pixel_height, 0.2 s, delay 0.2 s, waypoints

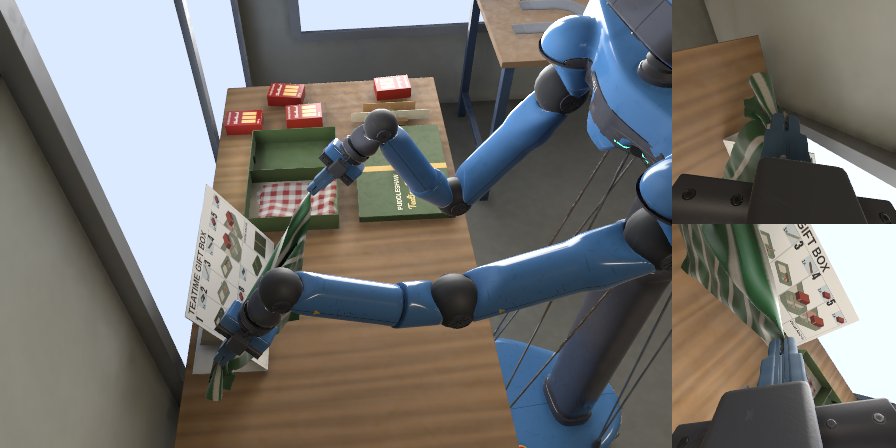R -95 1014 1021, -70 71 -11, -69 -62 38, 2. L -256 1012 579, -57 82 -7, -78 -51 35, 3. Base. Camera 1397, -3 75 67, 100 4 0

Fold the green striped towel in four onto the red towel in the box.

R313186383500500500498 L223355384500500500497 B500500500
